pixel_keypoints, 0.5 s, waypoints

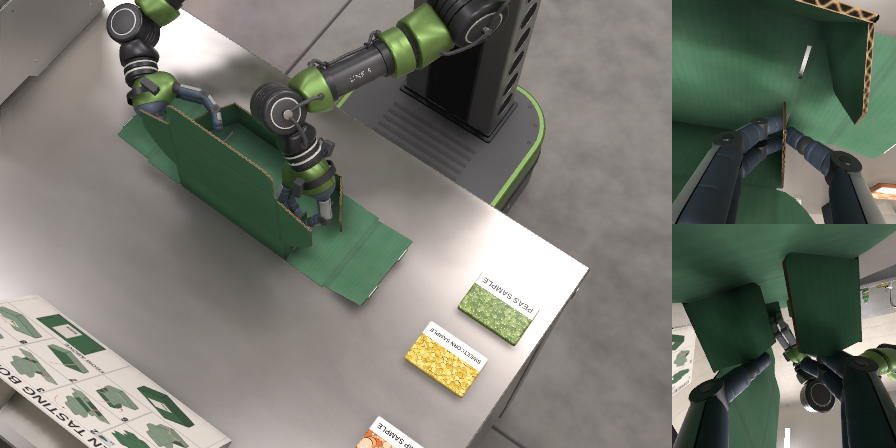R -224 -157 1895, 79 60 -15, 62 -77 18, 31, tips 0 -23 145, 12 23 146, -12 25 147. L -59 -5 1860, -14 63 76, 86 45 -22, 0, tips 0 8 144, 12 -7 147, -12 -6 145. Base. Camera 1752, -1 -40 -92

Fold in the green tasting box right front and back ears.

R319308504360387504383348505t500487502i500500500m500500500 L474413492476491492456475494t500515501i500484500m500484501 B500500500
